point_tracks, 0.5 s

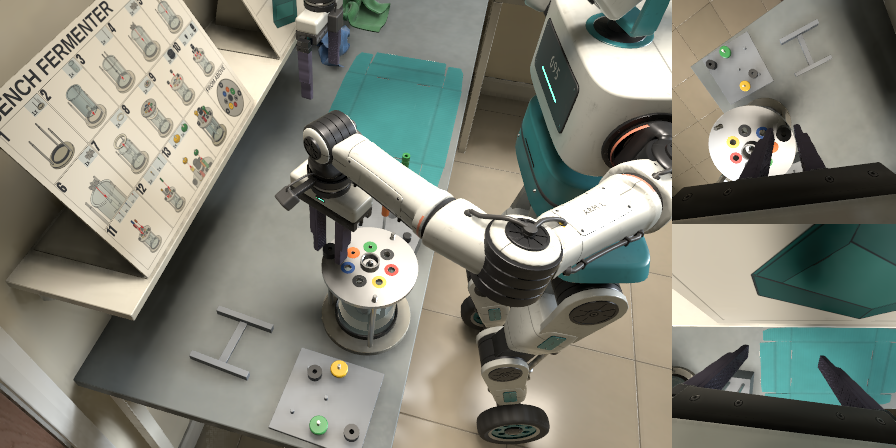R -33 -330 1226, -1 64 77, 41 -70 58, 128. L -10 44 970, -1 64 77, -78 -49 39, 36. Base. Camera 973, 0 -63 -77
0: (319.1, 24.7, 1.133)
1: (305.4, 93.1, 1.183)
2: (333.6, 56.5, 1.269)
10: (329.4, 202.5, 0.878)
11: (317.2, 239.8, 0.981)
12: (342.1, 256.1, 0.959)
base: (0.000, 0.000, 0.000)

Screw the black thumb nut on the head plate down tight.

0: (319.1, 24.9, 1.133)
1: (305.4, 93.2, 1.183)
2: (333.6, 56.6, 1.269)
10: (329.6, 202.8, 0.878)
11: (314.2, 252.5, 0.965)
12: (344.6, 244.1, 0.977)
